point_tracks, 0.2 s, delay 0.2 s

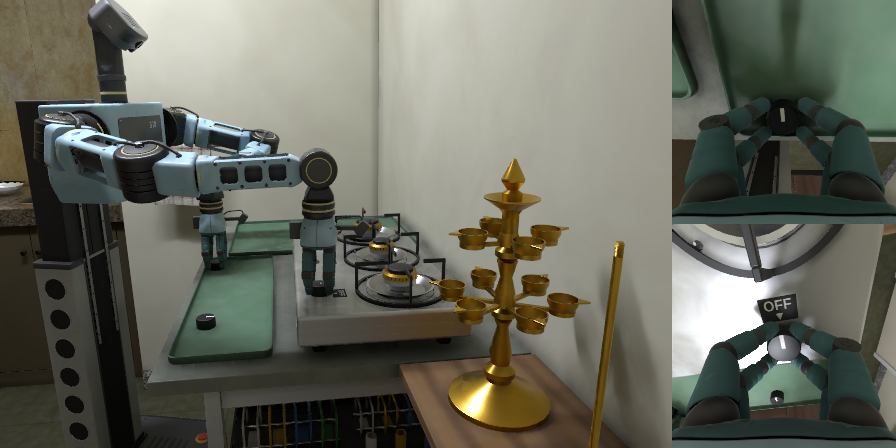R -30 115 926, 1 97 25, -6 25 -97, 10, tips 20 -12 129, 19 14 129, -19 14 129, -19 -13 130. L -318 98 1311, 2 97 25, 12 25 -96, 28, tips 19 22 131, 19 -22 131, -19 -22 131, -19 22 132. Base. Camera 1302, -2 -97 -25
0: (317.8, 222.2, 0.896)
1: (319.5, 281.4, 0.940)
2: (318.1, 287.3, 0.911)
3: (0.020, -0.012, 0.129)
4: (0.019, 0.014, 0.129)
5: (-0.019, 0.014, 0.129)
6: (-0.019, -0.013, 0.130)
10: (211.3, 215.9, 1.281)
11: (214.0, 262.7, 1.288)
12: (216.0, 257.0, 1.334)
13: (0.019, 0.022, 0.131)
14: (0.019, -0.022, 0.131)
15: (-0.019, -0.022, 0.131)
16: (-0.019, 0.022, 0.132)
base: (0.000, 0.000, 0.000)

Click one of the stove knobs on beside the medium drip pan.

0: (317.2, 215.5, 0.893)
1: (319.3, 274.7, 0.940)
2: (317.7, 281.4, 0.906)
3: (0.020, -0.016, 0.129)
4: (0.019, 0.017, 0.130)
5: (-0.019, 0.018, 0.129)
6: (-0.019, -0.017, 0.130)
10: (211.2, 215.9, 1.281)
11: (213.9, 262.8, 1.288)
12: (215.9, 257.0, 1.335)
14: (0.019, -0.023, 0.131)
16: (-0.019, 0.022, 0.131)
